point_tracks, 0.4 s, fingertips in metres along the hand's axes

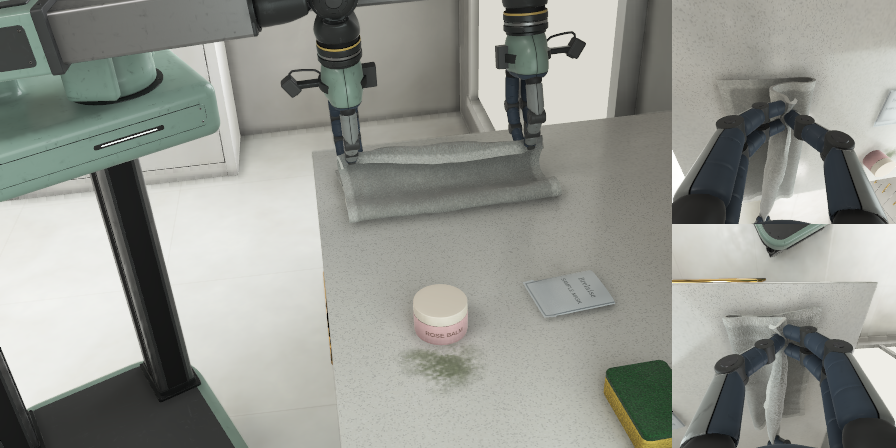R 20 -106 1187, 10 77 63, -13 -61 78, 0, tips 0 -8 146, 12 7 147, -12 7 147. L 274 -126 1176, 11 92 37, 10 36 -93, 0, tips 0 9 146, 12 -6 146, -12 -6 147. Camera 641, -9 -83 -55
0: (341.2, 75.9, 1.112)
1: (349.9, 153.3, 1.179)
2: (348.0, 145.8, 1.195)
3 thumb: (0.000, -0.008, 0.146)
4 index: (0.012, 0.007, 0.147)
5 middle: (-0.012, 0.007, 0.147)
10: (525.2, 50.5, 1.131)
11: (529.2, 136.4, 1.166)
12: (524.7, 132.8, 1.185)
13 thumb: (0.000, 0.009, 0.146)
14 index: (0.012, -0.006, 0.146)
15 middle: (-0.012, -0.006, 0.147)

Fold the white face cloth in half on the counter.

0: (341.6, 98.0, 1.155)
1: (349.9, 171.3, 1.223)
2: (348.0, 163.7, 1.239)
3 thumb: (0.000, 0.019, 0.131)
4 index: (0.012, -0.012, 0.137)
5 middle: (-0.012, -0.012, 0.137)
10: (518.9, 73.6, 1.174)
11: (522.9, 155.7, 1.209)
12: (518.7, 151.8, 1.228)
13 thumb: (0.000, -0.017, 0.131)
14 index: (0.012, 0.012, 0.137)
15 middle: (-0.012, 0.014, 0.136)
